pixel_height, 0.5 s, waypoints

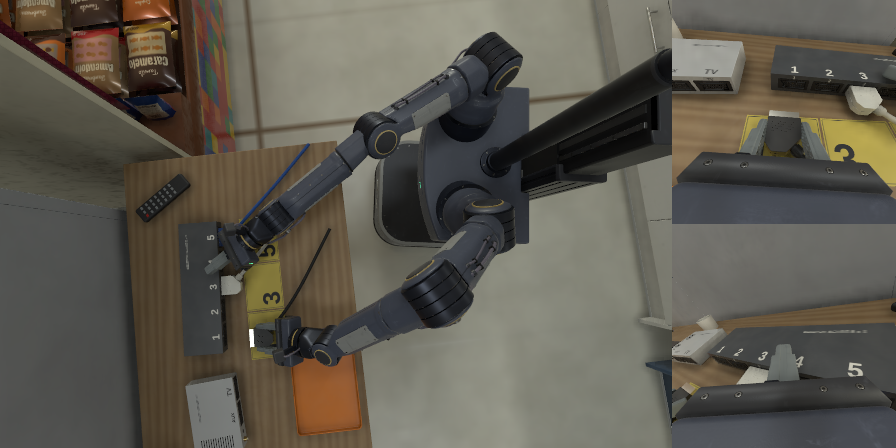R -320 898 -49, -78 24 -58, -52 26 81, 0. L -193 926 -228, -82 58 -6, -8 0 100, 47. Camera 954, 0 100 7, 100 0 0

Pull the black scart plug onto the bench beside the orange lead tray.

R217266020505500492501 L266337018500501500487
